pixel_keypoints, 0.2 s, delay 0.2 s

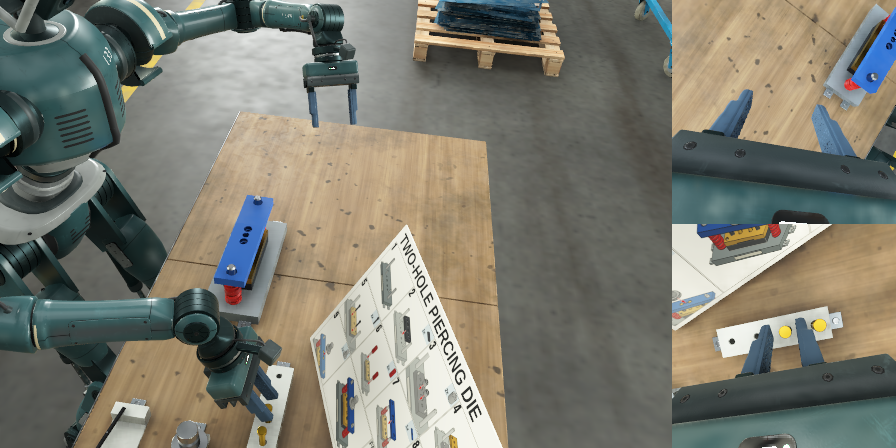R -108 280 978, 40 73 55, -13 64 -76, 28. L -3 -221 1340, 8 98 16, -97 12 -21, 72. Base. Camera 925, 6 -75 -66

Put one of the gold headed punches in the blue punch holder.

R392695500432756490429775510 L493259500
